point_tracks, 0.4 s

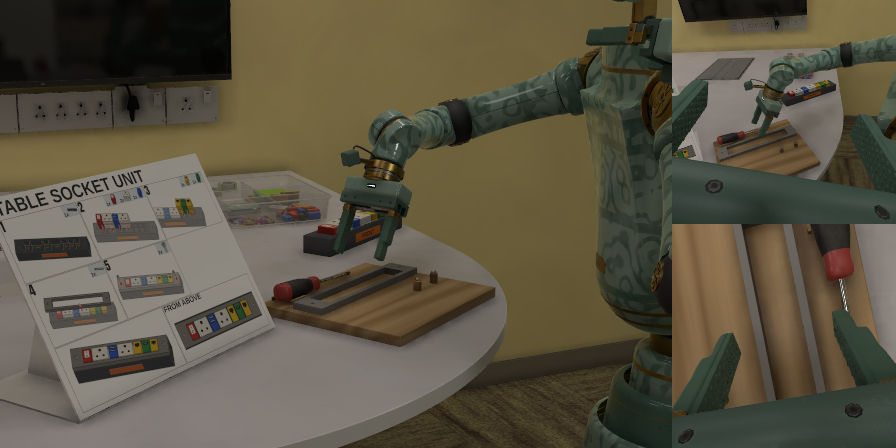R 41 43 1793, -30 93 -20, -82 -14 56, 72. L 383 -229 1394, -53 -13 84, 82 18 54, 110. Base. Camera 545, 0 -97 -23
0: (379.3, 182.6, 1.817)
1: (381.8, 252.4, 1.767)
2: (336.8, 244.2, 1.819)
10: (701.4, 48.1, 1.293)
11: (658.8, 62.3, 1.429)
12: (592.7, 35.3, 1.359)
base: (0.000, 0.000, 0.000)

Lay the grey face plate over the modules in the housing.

0: (379.5, 188.3, 1.809)
1: (381.8, 258.5, 1.758)
2: (336.5, 250.1, 1.810)
10: (701.4, 48.0, 1.294)
11: (658.9, 62.2, 1.430)
12: (592.7, 35.1, 1.359)
